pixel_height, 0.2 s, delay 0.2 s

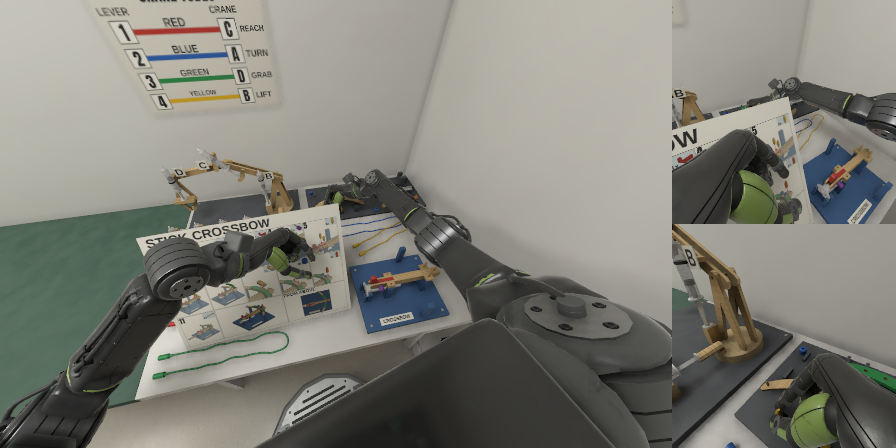R -37 588 583, -52 79 -31, -50 1 86, 0, tips 15 35 125, 16 54 126, 6 44 65, -10 42 57, -22 41 52. L -57 400 239, 67 74 -9, -12 -1 -99, 14, tips 15 -26 125, 15 -67 125, 7 -44 74, -10 -40 66, -22 -39 59. Base. Head -24 49. Camera 624, 0 75 66, 100 0 0

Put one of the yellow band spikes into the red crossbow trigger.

R325207046t501509498i502490497m500500500r500500500l500500500 L307264224500500500499t500500500i500500500m500500500r500500500l500500500 B500500500
